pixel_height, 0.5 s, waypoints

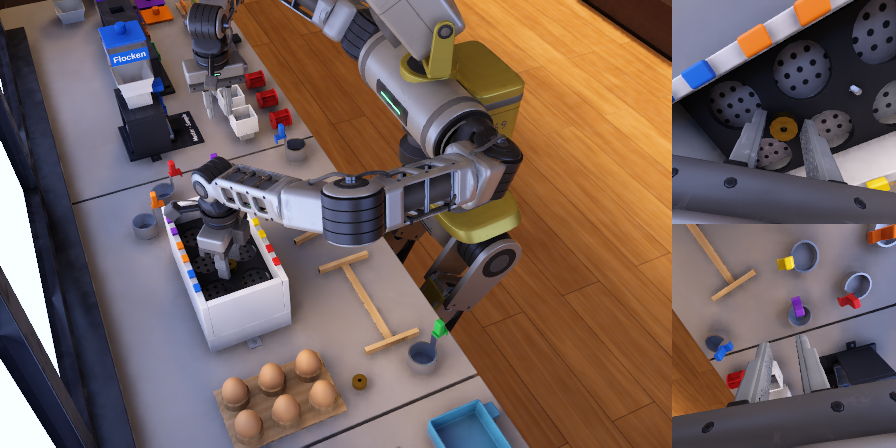R -243 848 1164, -2 100 6, -94 0 -33, 26. L -200 959 840, -1 100 0, 28 0 96, 36. Base. Camera 1070, 0 71 70, 100 0 0

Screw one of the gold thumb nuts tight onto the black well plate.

R219109222 L228262111501380499500 B500500500
